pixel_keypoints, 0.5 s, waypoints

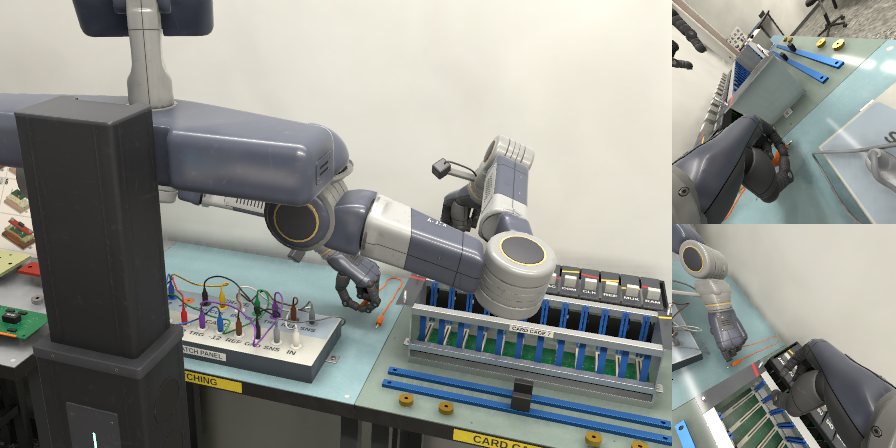R 213 37 1389, -19 92 36, -17 -39 91, 12, tips 15 28 124, 15 66 125, 7 44 74, -10 40 66, -21 39 59. L 52 180 1508, 9 89 44, -91 -10 40, 0, tips 17 -38 106, 20 -51 108, 7 -44 65, -10 -42 58, -21 -40 53. Base. Camera 787, 1 -92 -39

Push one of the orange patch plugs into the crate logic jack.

R626440500613532502608523498t500500500i500500500m500500500r500500500l500500500 L508535489515600503523604500t500497498i500504498m500500500r500500500l500500500 B500500500
